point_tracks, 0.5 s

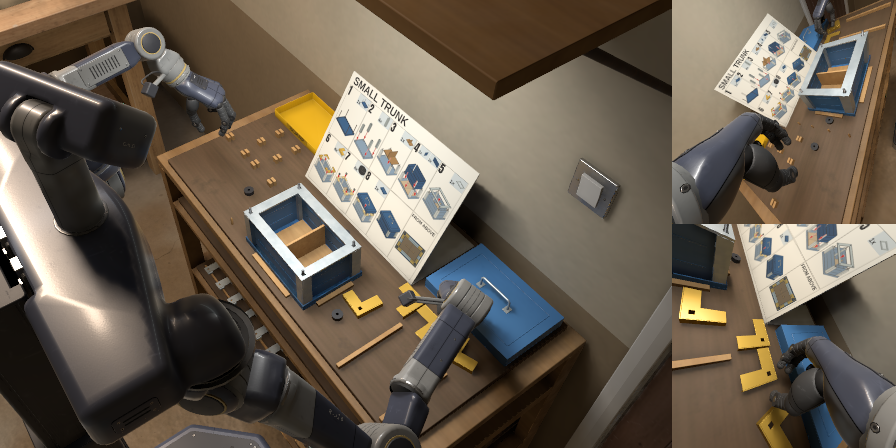R 223 198 1361, -1 69 72, 13 -72 69, 35, tips 15 22 124, 24 71 125, 6 72 125, -10 40 66, -21 39 60. L -284 -220 1512, 0 65 76, -100 -5 5, 33, tips 15 -22 124, 24 -70 125, 6 -71 125, -10 -40 66, -21 -39 60. Base. Camera 1222, 0 -65 -76
0: (451.4, 282.6, 1.274)
1: (443.3, 330.0, 1.342)
2: (443.8, 308.4, 1.380)
3: (0.015, 0.022, 0.124)
4: (0.024, 0.071, 0.125)
5: (0.006, 0.072, 0.125)
6: (-0.010, 0.040, 0.066)
7: (-0.021, 0.039, 0.060)
10: (202.8, 84.3, 1.421)
11: (199.4, 126.4, 1.514)
12: (222.3, 127.5, 1.511)
13: (0.015, -0.022, 0.124)
14: (0.024, -0.070, 0.125)
15: (0.006, -0.071, 0.125)
16: (-0.010, -0.040, 0.066)
17: (-0.021, -0.039, 0.060)
base: (0.000, 0.000, 0.000)

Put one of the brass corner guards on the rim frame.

0: (457.6, 292.2, 1.257)
1: (460.4, 338.0, 1.327)
2: (444.5, 318.9, 1.361)
4: (0.024, 0.072, 0.125)
6: (-0.010, 0.041, 0.066)
10: (202.7, 84.2, 1.421)
11: (199.3, 126.3, 1.513)
12: (222.3, 127.4, 1.511)
